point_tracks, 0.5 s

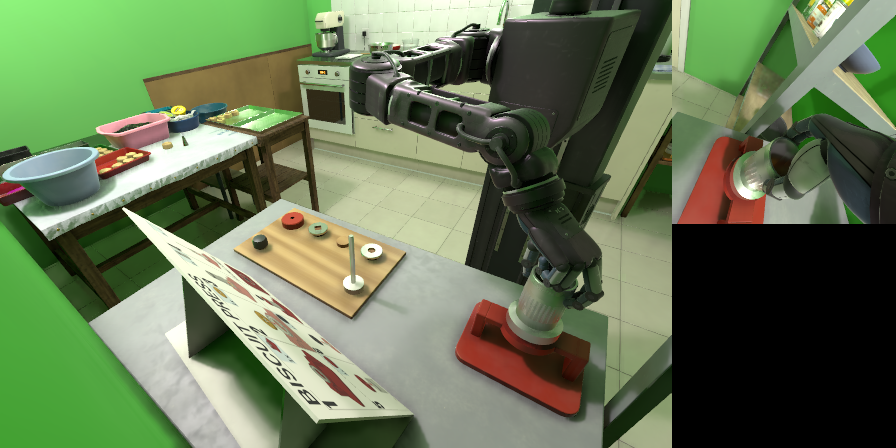R 287 80 412, 7 81 59, 50 48 -72, 46, tips 13 11 105, 20 69 105, 5 69 105, -8 34 53, -18 33 48. Base. Camera 1327, -7 -81 -58
0: (585.6, 207.5, 0.342)
1: (526.4, 268.3, 0.436)
2: (575.7, 298.7, 0.389)
3: (0.013, 0.011, 0.105)
4: (0.020, 0.069, 0.105)
5: (0.005, 0.069, 0.105)
6: (-0.008, 0.034, 0.053)
7: (-0.018, 0.033, 0.048)
base: (0.000, 0.000, 0.000)

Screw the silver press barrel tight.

0: (585.3, 207.6, 0.343)
1: (538.8, 269.3, 0.433)
2: (561.0, 297.6, 0.392)
3: (0.014, 0.024, 0.103)
4: (0.019, 0.061, 0.104)
5: (0.005, 0.060, 0.103)
6: (-0.008, 0.034, 0.049)
7: (-0.017, 0.033, 0.044)
